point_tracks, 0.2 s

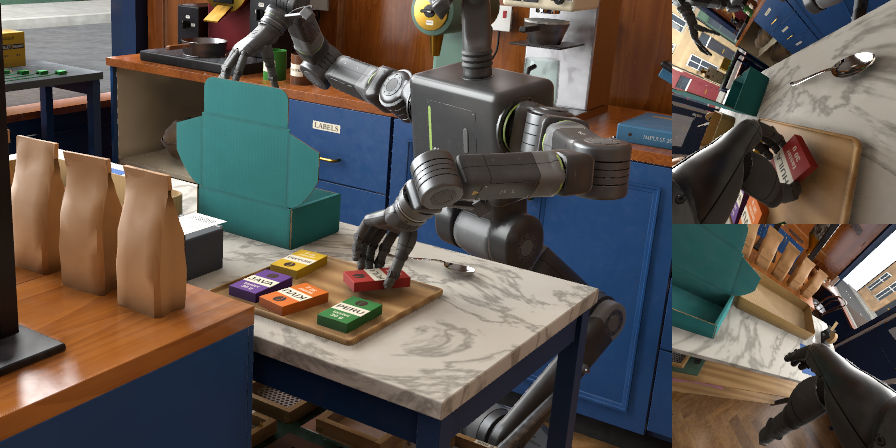R -189 -314 2220, -4 95 30, -81 14 -56, 96, tips 15 -12 123, 21 106 124, 4 106 125, -13 107 122, -28 104 102. L 77 84 1632, -31 93 21, 29 30 -91, 51, tips 15 -13 124, 21 -79 126, 4 -79 126, -12 -77 122, -27 -75 109. Base. Camera 603, 5 -95 -30
0: (253.0, 32.1, 2.184)
1: (273.7, 83.9, 2.253)
2: (229.8, 87.0, 2.188)
3: (0.015, -0.012, 0.123)
4: (0.021, 0.106, 0.124)
5: (0.004, 0.106, 0.125)
6: (-0.013, 0.107, 0.122)
7: (-0.028, 0.104, 0.102)
10: (404.5, 206.3, 1.606)
11: (388.4, 280.5, 1.599)
12: (374.4, 265.7, 1.664)
13: (0.015, -0.013, 0.124)
14: (0.021, -0.079, 0.126)
15: (0.004, -0.079, 0.126)
16: (-0.012, -0.077, 0.122)
17: (-0.027, -0.075, 0.109)
base: (0.000, 0.000, 0.000)

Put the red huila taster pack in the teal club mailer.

0: (253.1, 32.1, 2.184)
1: (273.7, 83.8, 2.253)
2: (229.8, 86.9, 2.188)
10: (403.3, 179.3, 1.614)
11: (386.4, 251.7, 1.614)
12: (374.6, 240.9, 1.664)
13: (0.015, -0.025, 0.123)
14: (0.020, -0.071, 0.125)
15: (0.004, -0.075, 0.125)
16: (-0.012, -0.075, 0.122)
